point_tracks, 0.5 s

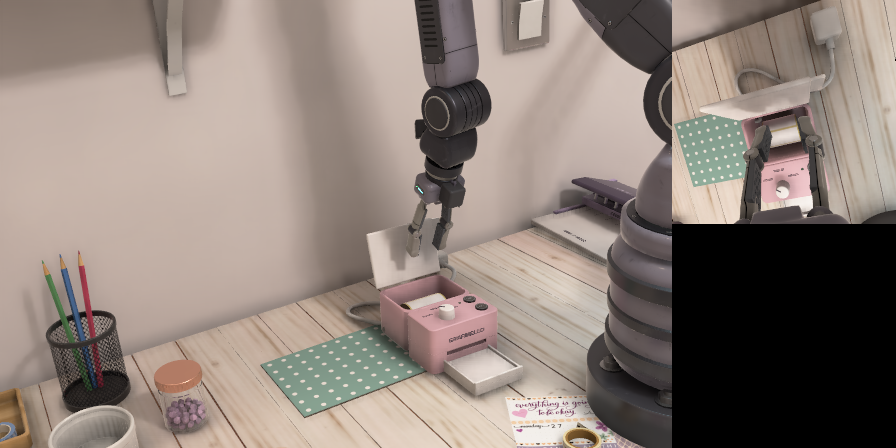R 118 21 1025, -9 77 63, 89 -22 40, 28. Camera 538, -10 -92 -37
0: (442.8, 163.2, 0.950)
1: (410.3, 243.7, 1.016)
2: (442.1, 235.3, 1.035)

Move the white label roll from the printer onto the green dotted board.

0: (440.0, 194.3, 0.945)
1: (396.9, 276.3, 1.004)
2: (449.5, 261.4, 1.036)
